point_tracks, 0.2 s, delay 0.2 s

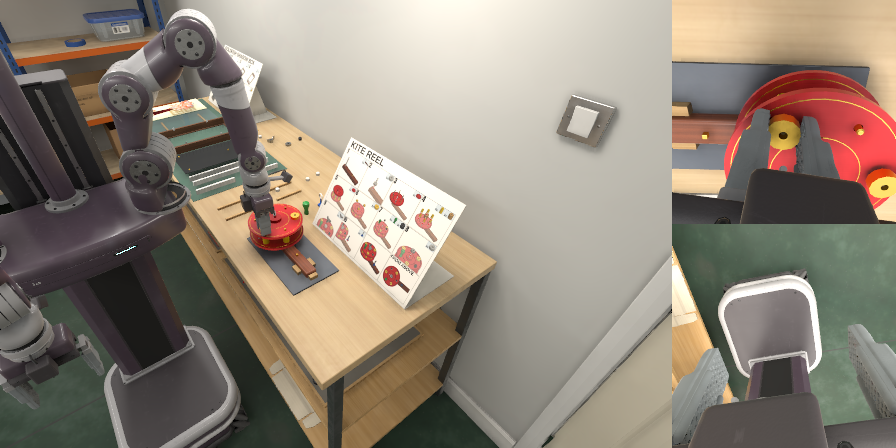R -497 292 673, -1 77 64, -80 37 -46, 94. L -202 9 1020, 0 77 64, -46 -57 68, 23. Base. Camera 755, 0 -77 -64
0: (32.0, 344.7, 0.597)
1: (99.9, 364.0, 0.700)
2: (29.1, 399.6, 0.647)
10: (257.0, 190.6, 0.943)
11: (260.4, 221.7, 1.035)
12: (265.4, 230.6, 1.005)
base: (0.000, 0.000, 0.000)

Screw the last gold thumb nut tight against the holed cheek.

0: (31.8, 344.8, 0.597)
1: (99.7, 364.0, 0.700)
2: (28.9, 399.7, 0.647)
10: (256.8, 190.5, 0.943)
11: (259.5, 220.1, 1.040)
12: (266.0, 232.1, 1.000)
